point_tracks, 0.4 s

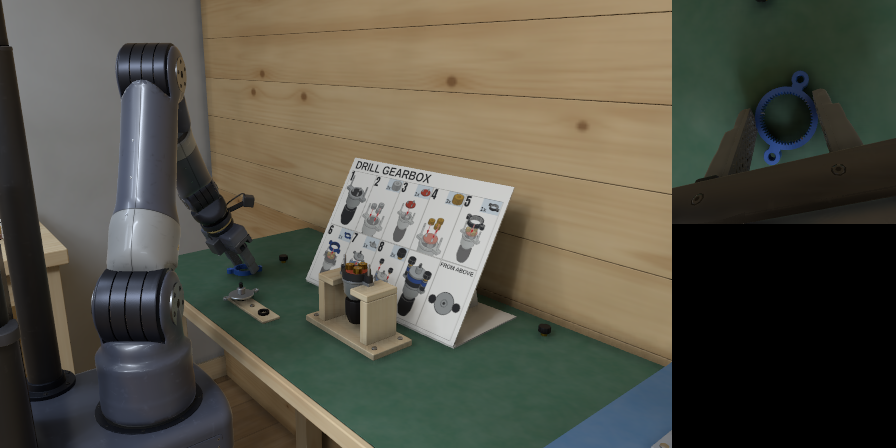R -212 95 1364, 35 73 59, 73 19 -66, 51. Base. Camera 492, -1 -96 -28
0: (220.1, 226.4, 1.292)
1: (234.6, 260.2, 1.387)
2: (253.7, 267.2, 1.340)
base: (0.000, 0.000, 0.000)

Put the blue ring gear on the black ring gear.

0: (226.8, 208.2, 1.254)
1: (244.9, 244.9, 1.344)
2: (260.2, 251.2, 1.300)
